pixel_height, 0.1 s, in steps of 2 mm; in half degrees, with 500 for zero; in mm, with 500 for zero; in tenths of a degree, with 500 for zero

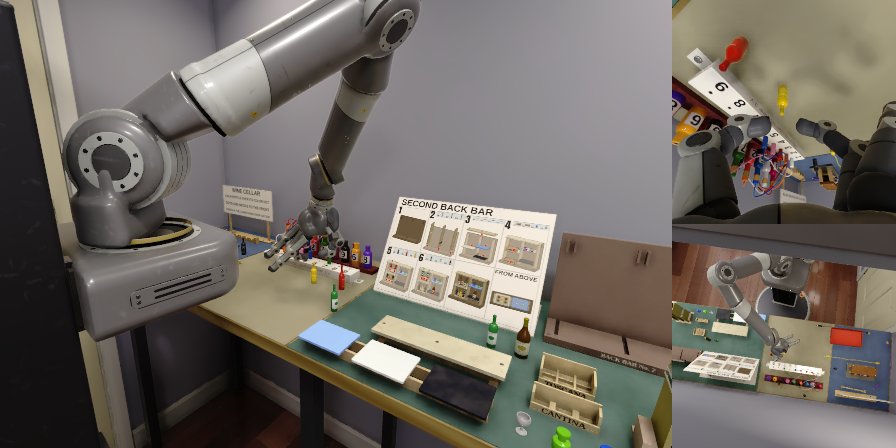R -63 334 919, -15 94 31, -91 0 -42, 30, tips 0 -28 158, 30 125 157, 0 25 161, -30 122 159. Base. Camera 1275, 0 25 97, 100 -1 0

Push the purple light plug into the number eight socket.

R312257470500500500499t500502500i500500500m500498499r500503497 B500500500
